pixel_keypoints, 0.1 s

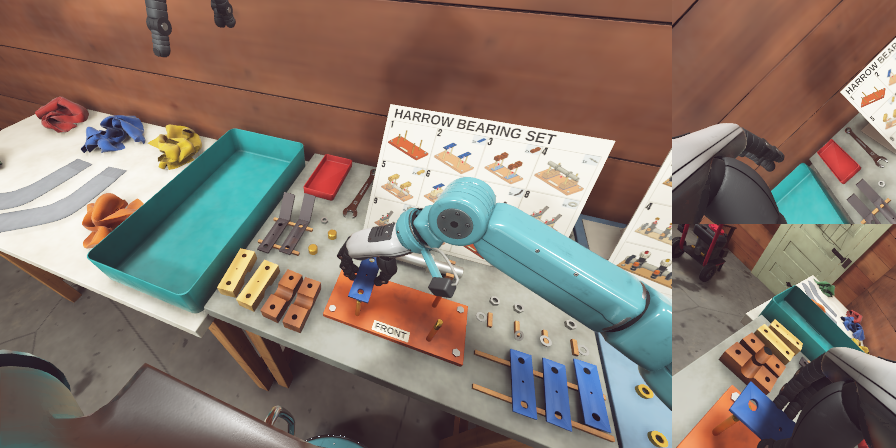R 53 94 520, 0 66 75, -93 -27 23, 31, tips 15 23 124, 21 69 125, 4 69 125. L -169 -236 351, 0 66 75, -36 70 -61, 96, tips 15 12 123, 21 -106 124, 4 -106 125. Base. Camera 564, 0 -66 -75

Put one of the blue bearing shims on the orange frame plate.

R534517509538583511519574504t502519495i500487497m500494498 L312078500
